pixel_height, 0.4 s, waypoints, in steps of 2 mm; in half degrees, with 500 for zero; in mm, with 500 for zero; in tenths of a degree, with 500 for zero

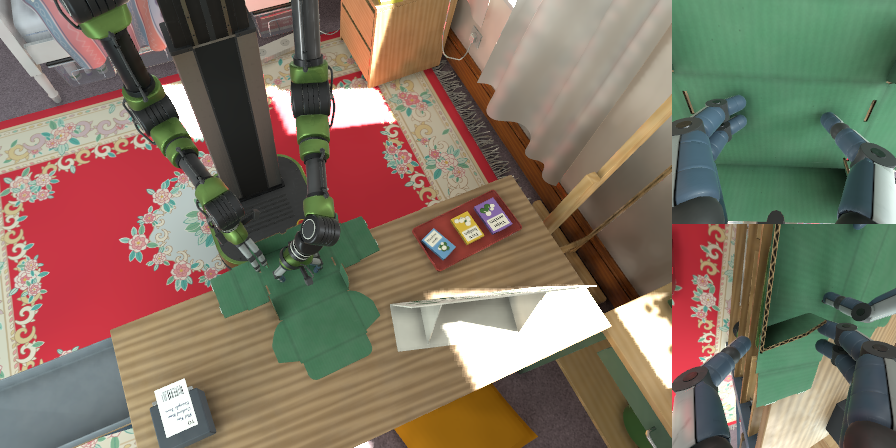R -218 1296 498, 35 87 -35, 59 -50 -63, 70, tips 0 -45 145, 12 43 146, -12 42 146. L -88 1319 465, 0 100 0, -92 0 -39, 80, tips 0 49 146, 12 -48 146, -12 -49 146. Base. Camera 2198, 1 91 42, 100 -1 0

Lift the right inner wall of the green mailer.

R235259444478498481501t500501501i500501499m500501500 L298272435500500500485t500499500i500503500m500505501 B500500500
